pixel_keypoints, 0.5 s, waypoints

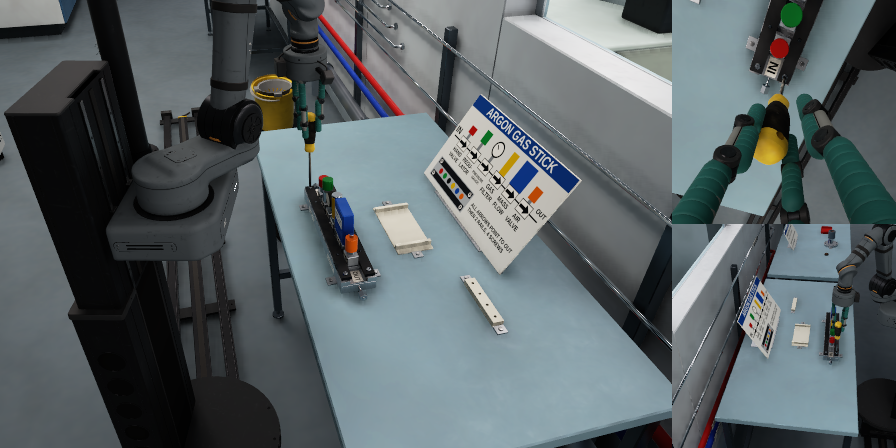R -70 -239 1390, 1 80 60, -20 58 -79, 37. Base. Camera 846, 0 -81 -59

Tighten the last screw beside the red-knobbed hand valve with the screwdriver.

R471289500482355487463359513 B500500500
